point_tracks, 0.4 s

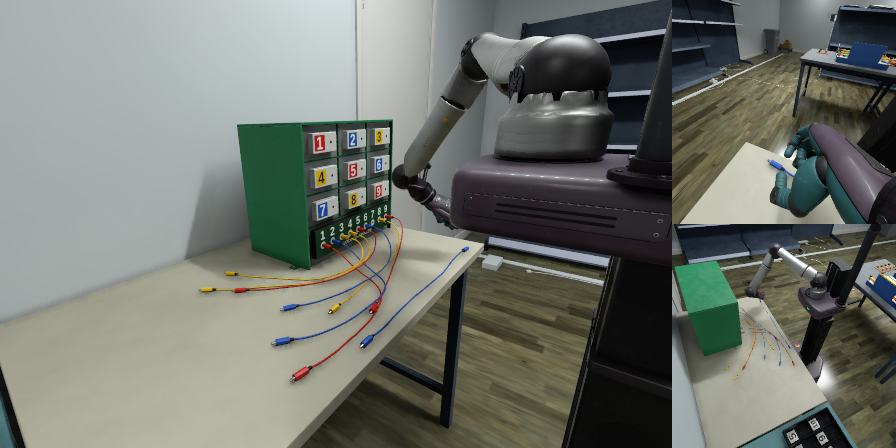R 375 3 1024, 35 68 64, 81 12 -57, 11, tips 18 28 106, 18 66 108, 6 43 74, -10 40 66, -21 39 59. Base. Camera 418, -3 -95 -31
0: (447.5, 196.6, 0.947)
1: (447.2, 223.5, 1.033)
2: (457.2, 224.7, 1.015)
3: (0.018, 0.028, 0.106)
4: (0.018, 0.066, 0.108)
5: (0.006, 0.043, 0.074)
6: (-0.010, 0.040, 0.066)
7: (-0.021, 0.039, 0.059)
base: (0.000, 0.000, 0.000)

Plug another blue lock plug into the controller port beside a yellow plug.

0: (449.4, 210.1, 0.955)
1: (453.9, 236.5, 1.033)
2: (463.1, 238.6, 1.010)
4: (0.017, 0.066, 0.108)
5: (0.006, 0.044, 0.074)
